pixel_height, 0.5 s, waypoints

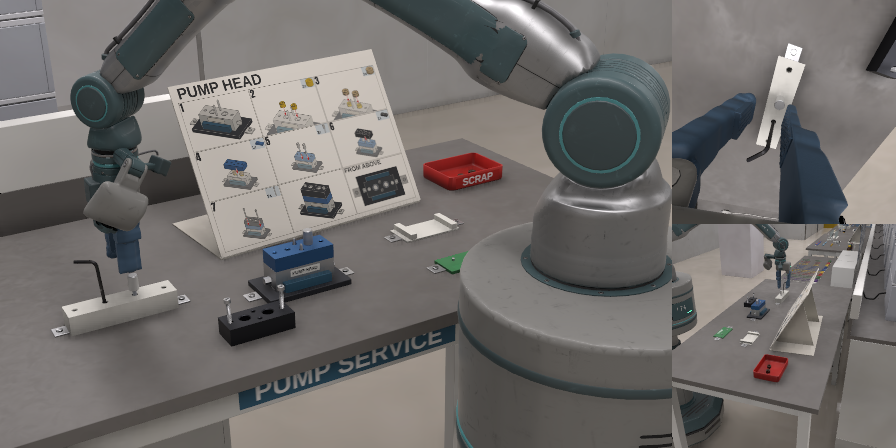R -321 587 1265, -1 100 0, 48 1 -88, 36. Base. Camera 675, -1 39 92, 100 3 0

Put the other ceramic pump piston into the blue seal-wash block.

R130282053500500499489 B500500500
